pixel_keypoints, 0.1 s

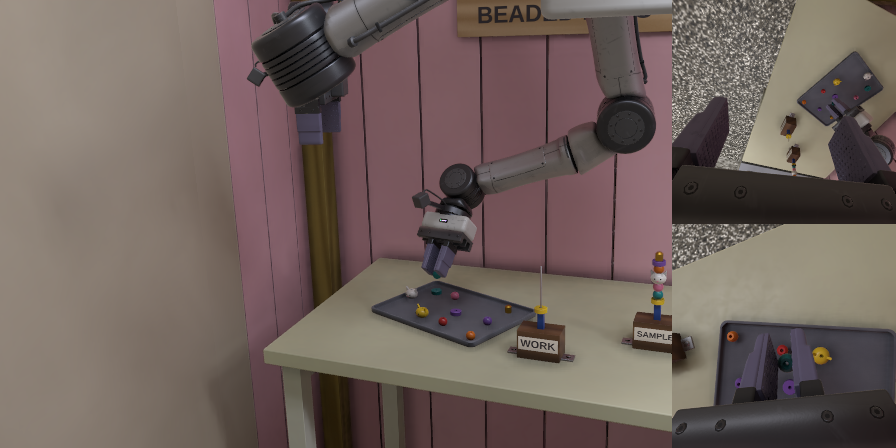R 190 83 1606, -34 90 -28, -80 -12 59, 16. L -26 -154 1389, 6 96 28, 28 -29 92, 94. Base. Camera 665, -6 -96 -28

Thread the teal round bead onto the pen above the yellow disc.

R636468478625555478610551476 L478250500493350500473370500 B500500500
